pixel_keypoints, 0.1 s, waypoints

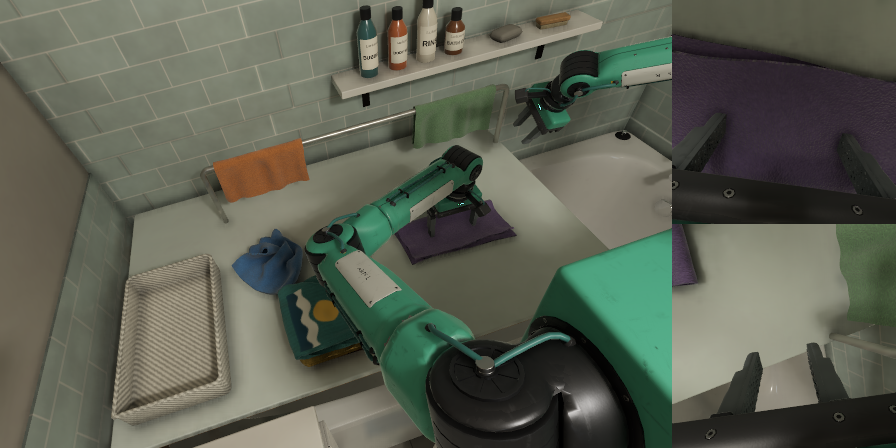R 481 -239 990, -10 33 94, -27 -92 29, 43. L 307 6 1019, 13 66 74, -96 26 -7, 106. Base. Camera 820, -13 -66 -74

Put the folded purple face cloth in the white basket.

R714316500 L619454503592512503636495502 B500500500
